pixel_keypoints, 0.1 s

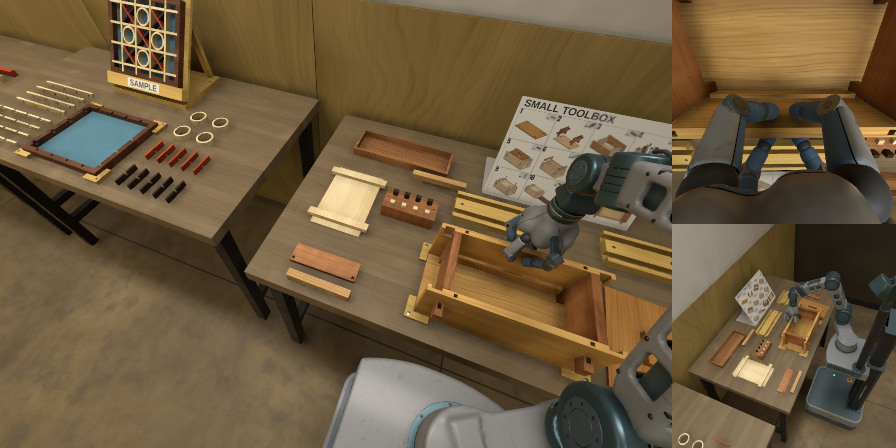R 440 70 712, -1 57 82, -39 -76 52, 27, tips 0 -22 156, 22 0 156, 0 24 156, -24 0 156. Base. Head 22 54. Camera 1544, 0 -59 -81

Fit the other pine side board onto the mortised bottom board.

R711499501692559494672526507t500489501i511500500m500509500r490500500 B500500500
